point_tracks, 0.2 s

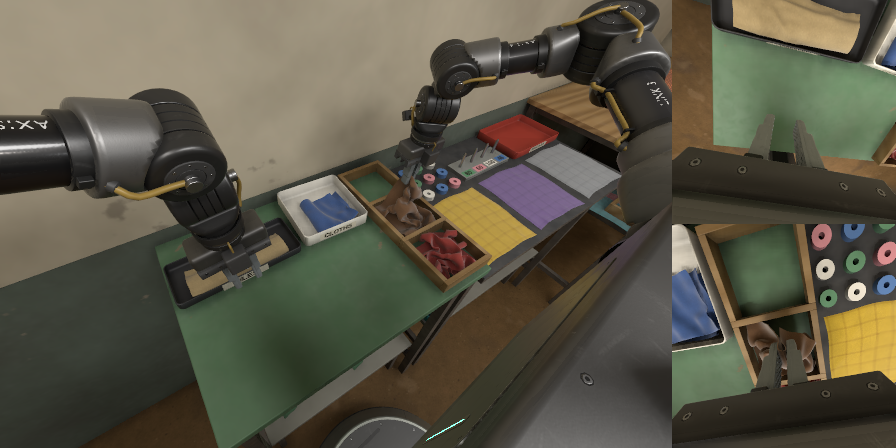R 191 -122 796, -10 61 78, 84 -37 40, 9. L -156 89 524, 4 63 78, 84 -45 31, 27. Base. Camera 615, 5 -67 -74
0: (422.3, 138.9, 0.703)
1: (403.2, 178.4, 0.791)
2: (411.3, 175.0, 0.802)
10: (222.2, 232.4, 0.431)
11: (257.7, 267.6, 0.531)
12: (232.7, 281.0, 0.517)
base: (0.000, 0.000, 0.000)

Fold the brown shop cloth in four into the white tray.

0: (428.8, 126.9, 0.661)
1: (406.7, 168.1, 0.753)
2: (414.1, 165.1, 0.763)
10: (222.1, 232.6, 0.430)
11: (257.6, 267.7, 0.531)
12: (232.5, 281.2, 0.516)
